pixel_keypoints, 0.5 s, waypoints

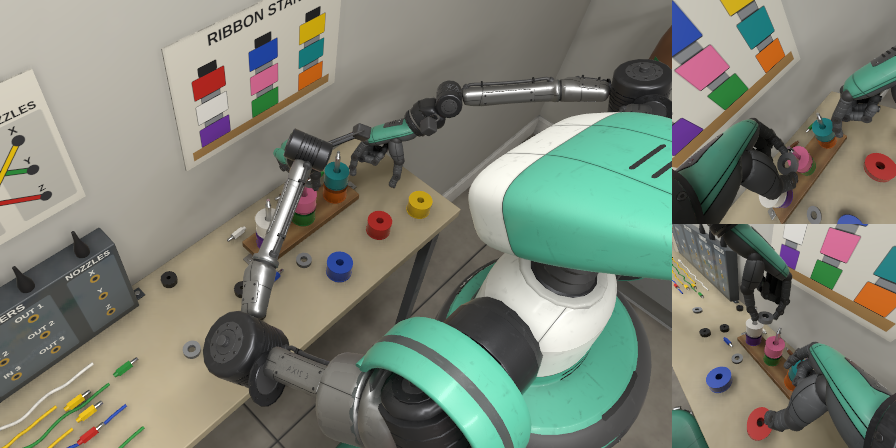R 77 -100 1234, -18 83 53, -95 -29 14, 47, tips 15 4 124, 15 89 126, 7 44 74, -10 40 66, -21 39 60. L -50 -94 1172, 10 56 82, 37 75 -55, 17, tips 15 -24 124, 15 -68 125, 6 -45 64, -10 -41 57, -22 -41 52. Base. Camera 1081, 7 -60 -80

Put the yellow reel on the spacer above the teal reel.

R597359553595440550569426551t500500500i500500500m500500500r500500500l500500500 L481303533490373534486361527t500494499i501507499m500500500r500500500l500500500 B500500500
